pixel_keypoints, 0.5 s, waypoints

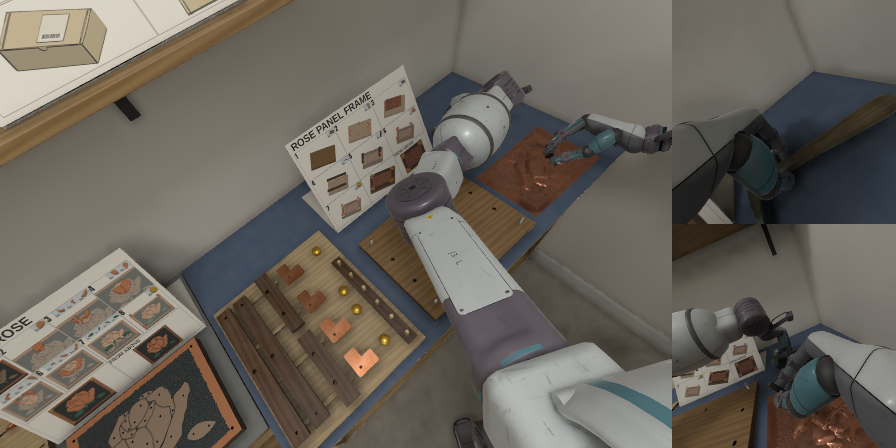R 568 -181 811, -72 47 52, -23 -86 46, 4, tips 22 45 153, 30 70 155, 6 70 155. L 416 -317 1043, 15 49 86, 47 73 -49, 17, tips 21 -40 153, 29 -76 155, 6 -78 154. Base. Camera 1607, -16 -52 -84

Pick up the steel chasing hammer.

R770351499718398502714392497t503515495i499490497m500494497 L633297466627347472623341466t504465485i500524490m500512495 B500500500
